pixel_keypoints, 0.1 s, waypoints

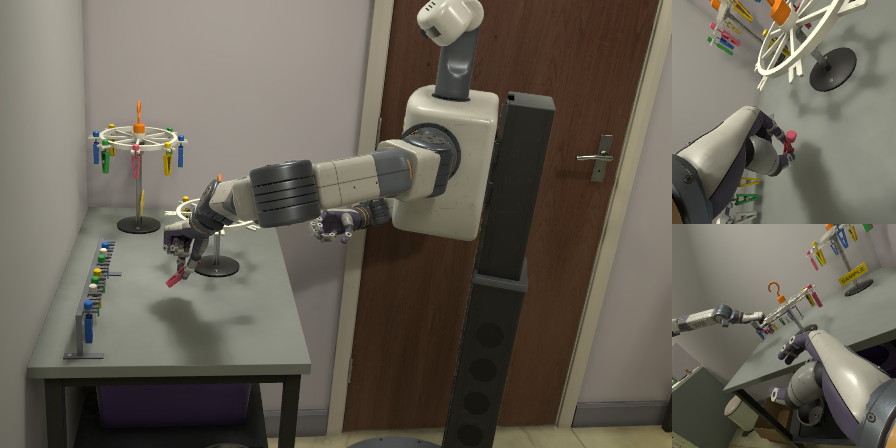R -10 30 1799, -9 53 -84, -96 -27 -7, 44, tips 15 17 124, 24 76 125, 7 76 126, -10 40 66, -21 39 60. L -320 96 1530, -30 91 27, 53 40 -75, 5, tips 15 -33 124, 16 -62 126, 7 -45 63, -10 -43 56, -22 -41 51. Base. Camera 748, 10 -93 -36

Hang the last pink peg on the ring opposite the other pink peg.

R499479500506521500484512500t500500500i499500500m500501500r500501499l500500500 L362481494359562504354557499t501491498i500508498m500500501r501501501l501501501 B500500500
